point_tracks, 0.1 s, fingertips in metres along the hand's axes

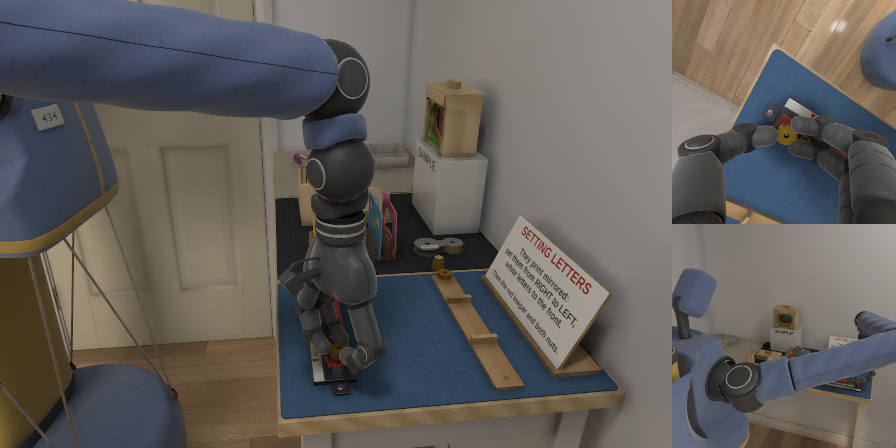R 5 176 683, 0 91 41, -58 -34 75, 13, tips 0 -18 158, 15 17 160, -15 17 160. Base. Camera 481, 0 -91 -41
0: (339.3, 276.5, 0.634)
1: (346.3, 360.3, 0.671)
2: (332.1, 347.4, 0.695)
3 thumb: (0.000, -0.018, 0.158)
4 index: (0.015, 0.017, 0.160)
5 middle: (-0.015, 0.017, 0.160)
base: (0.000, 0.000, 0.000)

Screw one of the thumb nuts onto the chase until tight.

0: (338.5, 277.5, 0.633)
1: (339.7, 359.6, 0.673)
2: (336.8, 350.0, 0.691)
3 thumb: (0.000, -0.014, 0.156)
4 index: (0.015, 0.014, 0.158)
5 middle: (-0.015, 0.012, 0.158)
